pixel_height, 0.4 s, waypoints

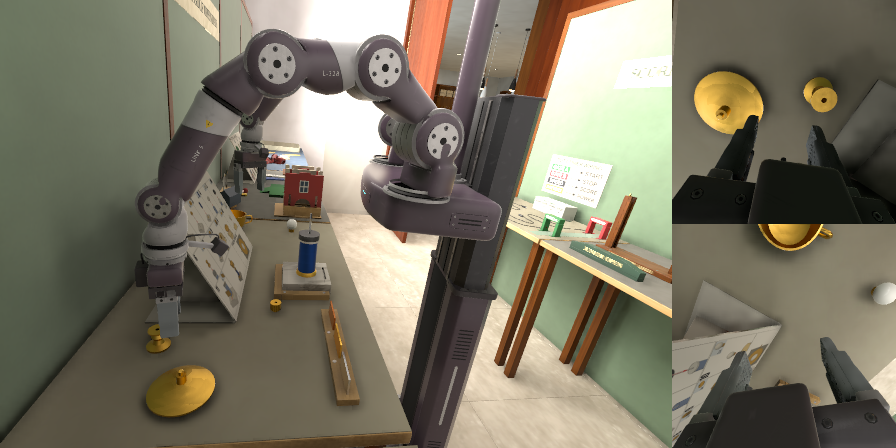R -259 280 1076, 0 100 0, 64 0 77, 78. L -259 390 504, 0 100 0, -37 0 93, 56. Base. Camera 484, 4 33 94, 99 -11 0

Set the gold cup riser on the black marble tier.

R249187204500500500500 L165317085500552501500
